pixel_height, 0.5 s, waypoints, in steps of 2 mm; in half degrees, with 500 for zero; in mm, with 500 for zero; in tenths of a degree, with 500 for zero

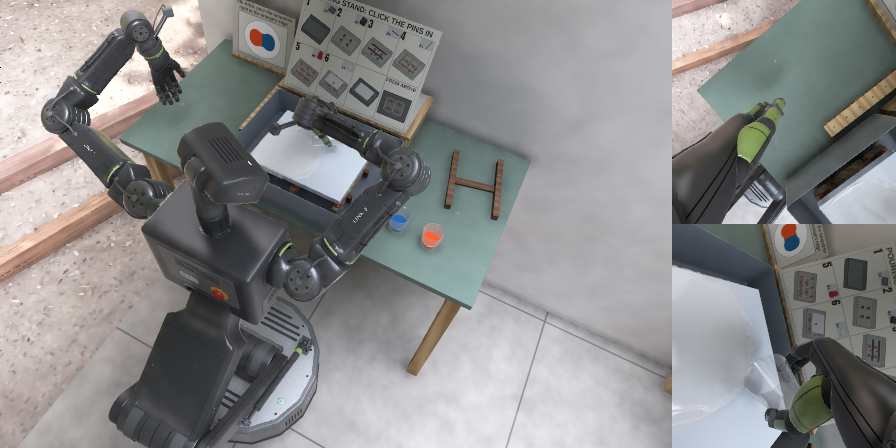R 32 1042 983, 39 92 5, -13 0 99, 46, tips 15 15 124, 24 76 125, 6 77 125, -10 43 56, -22 41 51. L -347 990 1081, 74 61 -28, 49 -77 -41, 28, tips 56 -103 74, 27 -143 97, 4 -150 106, -17 -145 98, -40 -123 85. Base. Camera 2002, 5 84 55, 100 -6 0

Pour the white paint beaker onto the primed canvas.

R329133482496513541485t501518497i499491499m500492498r500500500l500500500 L192089506500500500501t500500500i499501500m500497496r500500500l500500500 B500500500
